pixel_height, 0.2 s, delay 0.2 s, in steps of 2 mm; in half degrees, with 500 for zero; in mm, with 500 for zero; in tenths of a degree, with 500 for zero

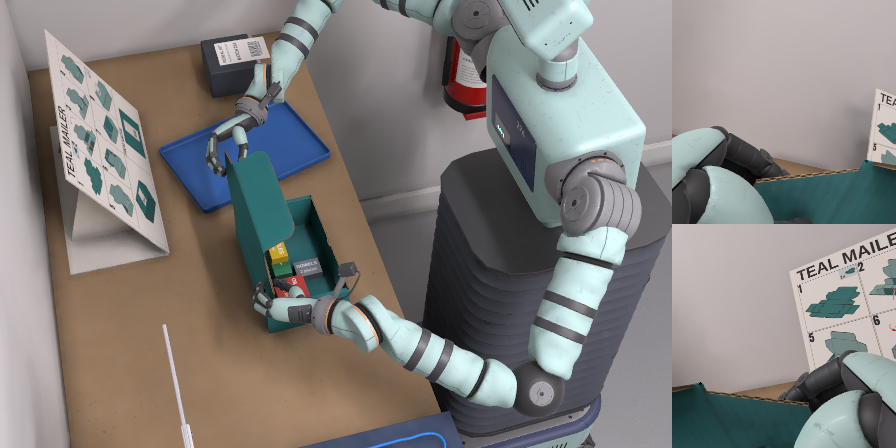R -172 1332 1249, 15 37 -92, -98 -3 -18, 15, tips 13 26 104, 18 53 105, 3 53 105. L -85 1331 977, -41 37 83, 90 3 43, 11, tips 13 -29 103, 18 -51 104, 3 -54 105. Base. Camera 2307, 2 77 64, 100 -2 0

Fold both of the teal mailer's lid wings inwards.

R229168488500500500491t500505501i500495500m500495501 L269285488500500500496t500499502i500502501m500505500 B500500500
